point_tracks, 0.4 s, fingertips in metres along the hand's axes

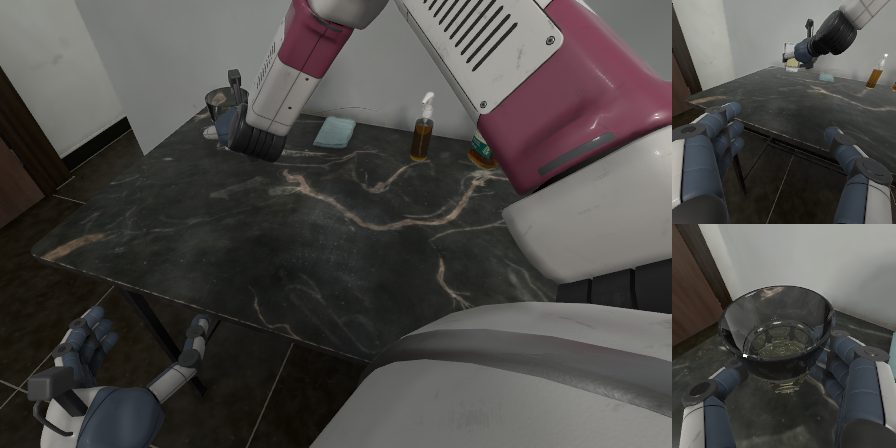R -207 -201 729, -39 -29 87, 90 -30 30, 64, tips 0 -43 145, 23 40 146, 0 39 146, -23 35 146. L -219 124 417, -5 -57 82, 100 -4 4, 95, tips 0 57 145, 23 -56 147, 0 -55 147, -23 -56 147. Camera 472, 0 -71 -71
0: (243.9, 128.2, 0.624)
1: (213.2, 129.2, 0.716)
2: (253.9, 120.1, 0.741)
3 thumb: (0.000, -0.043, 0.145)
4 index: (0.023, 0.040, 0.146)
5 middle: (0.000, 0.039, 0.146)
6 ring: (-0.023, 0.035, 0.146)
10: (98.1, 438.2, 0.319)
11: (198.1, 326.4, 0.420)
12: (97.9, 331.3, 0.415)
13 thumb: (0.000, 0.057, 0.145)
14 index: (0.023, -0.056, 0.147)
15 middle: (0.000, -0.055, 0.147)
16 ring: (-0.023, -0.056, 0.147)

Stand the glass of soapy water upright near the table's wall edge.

0: (265.4, 105.0, 0.676)
1: (242.8, 105.8, 0.776)
2: (274.3, 100.9, 0.792)
3 thumb: (0.000, -0.022, 0.141)
4 index: (0.023, 0.030, 0.145)
5 middle: (0.000, 0.026, 0.144)
6 ring: (-0.023, 0.023, 0.144)
10: (97.8, 438.4, 0.319)
11: (198.1, 326.3, 0.419)
12: (97.5, 331.3, 0.415)
13 thumb: (0.000, 0.058, 0.145)
15 middle: (0.000, -0.056, 0.147)
